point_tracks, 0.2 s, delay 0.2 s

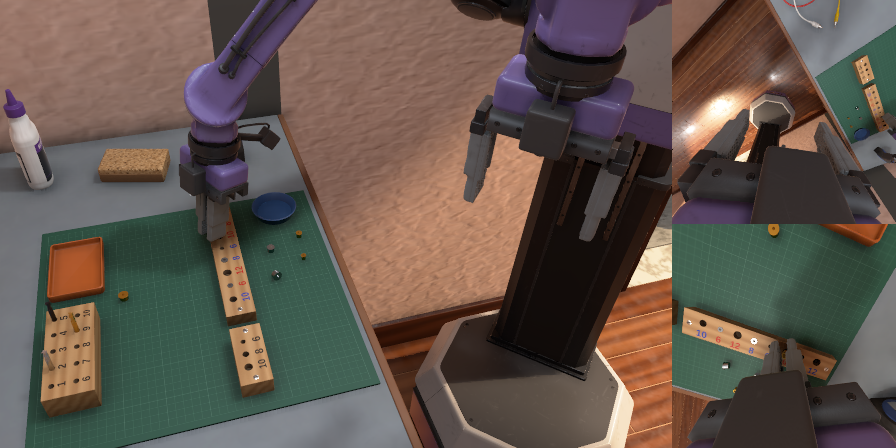R -184 5 934, -13 82 56, -73 -46 50, 11. L 174 -20 562, -1 75 67, -88 -33 35, 94. Camera 675, 1 -75 -67
0: (212.8, 155.3, 0.867)
1: (217.5, 231.4, 0.926)
2: (204.3, 221.6, 0.942)
10: (565.0, 80.0, 0.482)
11: (469.4, 181.2, 0.582)
12: (595.8, 221.9, 0.542)

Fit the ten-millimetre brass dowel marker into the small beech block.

0: (222.1, 153.6, 0.872)
1: (223.2, 229.9, 0.930)
2: (211.1, 221.0, 0.944)
10: (564.8, 79.9, 0.482)
11: (469.2, 181.1, 0.582)
12: (595.5, 221.8, 0.542)
